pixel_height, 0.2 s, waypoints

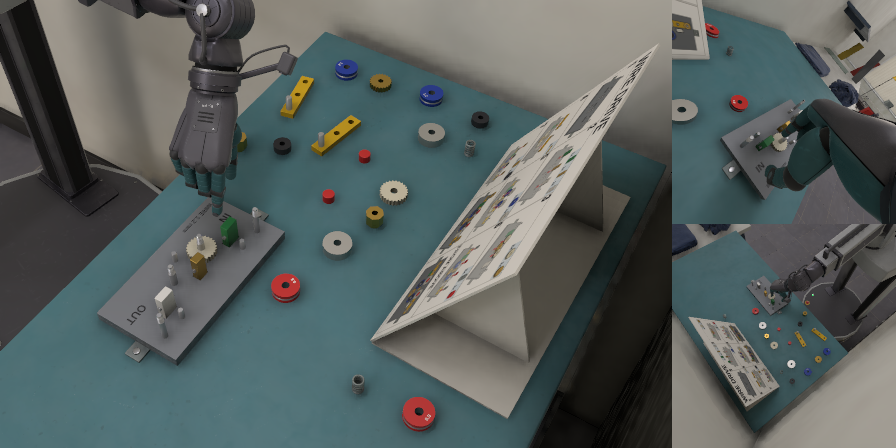R -144 797 712, 0 100 0, -20 0 -98, 28, tips 15 14 122, 15 78 123, 6 34 82, -9 30 75, -17 31 65. Base. Camera 890, 1 77 63, 100 -1 0

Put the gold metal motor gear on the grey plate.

R279135093500436500498t500503500i500500500m500501505r500501503l500501505 B500501500
